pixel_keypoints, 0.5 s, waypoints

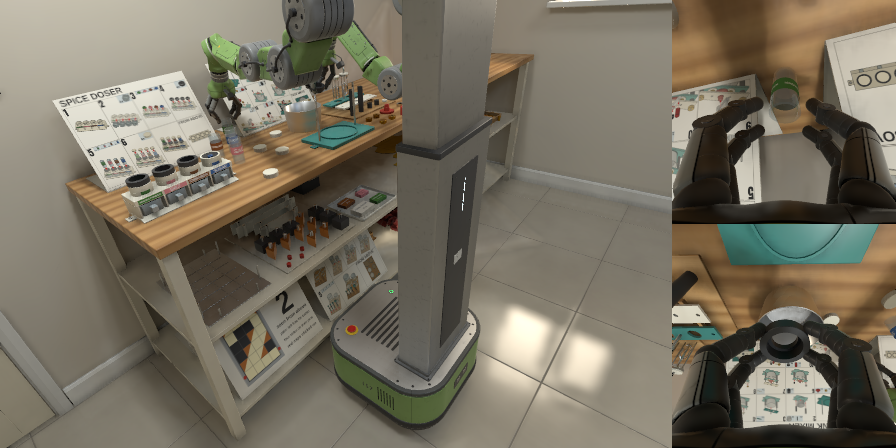R -68 -510 1414, -24 64 73, -65 45 -60, 40, tips 18 -27 146, 18 29 148, -18 30 147, -18 -28 147. L -417 -407 1445, -10 65 75, -83 36 -42, 47, tips 19 32 147, 18 -31 147, -18 -31 147, -18 31 147. Base. Camera 1333, -9 -84 -53

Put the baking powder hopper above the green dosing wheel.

R488246500485290497476294503t499514495i500482496m500483495r500516496 L387308514382355511400347514t500500500i500500500m500500500r500500500 B500500500
